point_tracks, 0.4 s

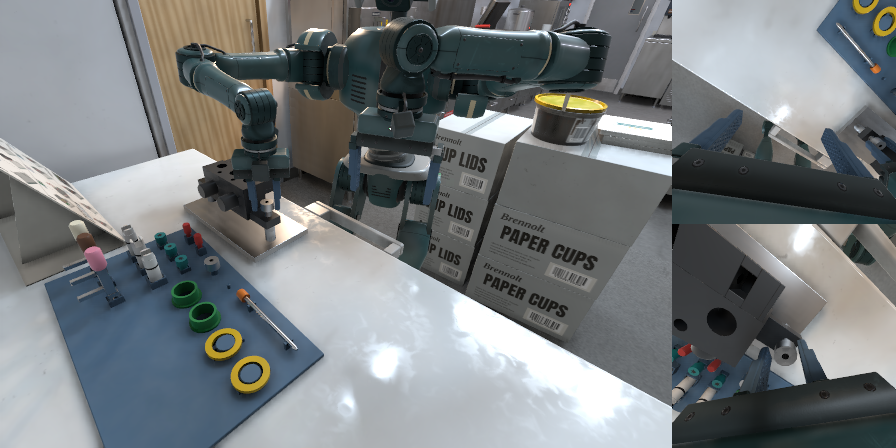R -153 -44 748, -2 83 56, 99 -5 11, 37. L 89 -58 557, -2 83 56, -94 -21 27, 110. Base. Camera 498, 2 -83 -56
0: (259.6, 151.4, 0.681)
1: (251.8, 203.6, 0.745)
2: (278.3, 202.6, 0.751)
10: (398.4, 113.9, 0.490)
11: (351.5, 180.8, 0.575)
12: (429.7, 195.1, 0.539)
base: (0.000, 0.000, 0.000)

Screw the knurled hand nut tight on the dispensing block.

0: (259.6, 151.4, 0.681)
1: (260.4, 203.4, 0.747)
2: (269.8, 202.8, 0.749)
10: (398.4, 114.0, 0.490)
11: (351.4, 180.9, 0.575)
12: (429.6, 195.1, 0.540)
